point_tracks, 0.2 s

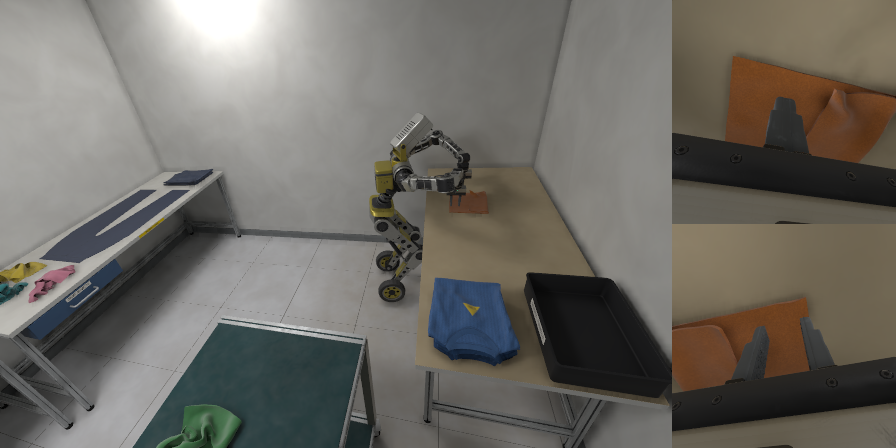R 754 -127 1987, 13 83 53, -96 -3 29, 36. L 857 -253 2146, 13 83 54, 96 4 -29, 0. Base. Camera 1913, -13 -83 -54
0: (455.4, 186.0, 1.923)
1: (458.8, 203.1, 1.979)
2: (449.4, 202.9, 1.995)
10: (461.8, 169.8, 2.082)
11: (461.8, 186.0, 2.143)
12: (458.7, 186.0, 2.149)
base: (0.000, 0.000, 0.000)

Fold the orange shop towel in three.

0: (455.4, 186.0, 1.923)
1: (458.8, 203.0, 1.979)
2: (449.3, 202.9, 1.995)
10: (467.3, 169.5, 2.064)
11: (467.2, 185.9, 2.125)
12: (464.0, 185.9, 2.131)
